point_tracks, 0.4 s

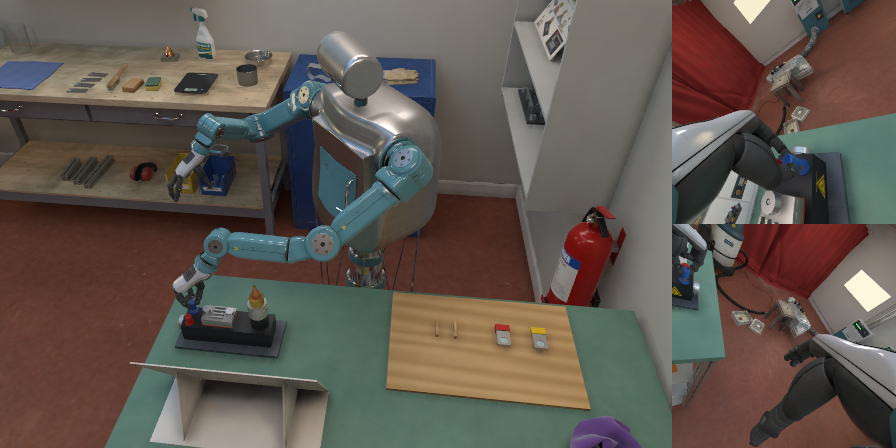R -463 -105 1803, 1 77 64, -84 35 -41, 96, tips 15 -12 123, 21 106 124, 4 106 125. L -409 224 1582, 1 77 64, 88 -31 36, 3, tips 16 -34 123, 16 -59 125, 7 -45 63. Base. Camera 1283, -1 -77 -64
0: (184.8, 159.2, 1.726)
1: (208.5, 184.7, 1.826)
2: (174.5, 196.4, 1.779)
3: (0.015, -0.012, 0.123)
4: (0.021, 0.106, 0.124)
5: (0.004, 0.106, 0.125)
10: (183.1, 271.8, 1.506)
11: (195.1, 300.5, 1.586)
12: (187.1, 303.5, 1.578)
13: (0.016, -0.034, 0.123)
14: (0.016, -0.059, 0.125)
15: (0.007, -0.045, 0.063)
base: (0.000, 0.000, 0.000)

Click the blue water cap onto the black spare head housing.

0: (184.9, 159.2, 1.726)
1: (208.5, 184.7, 1.826)
2: (174.5, 196.5, 1.779)
10: (183.6, 273.2, 1.510)
11: (194.9, 302.1, 1.590)
12: (188.0, 304.6, 1.583)
13: (0.020, -0.064, 0.109)
14: (0.022, -0.028, 0.109)
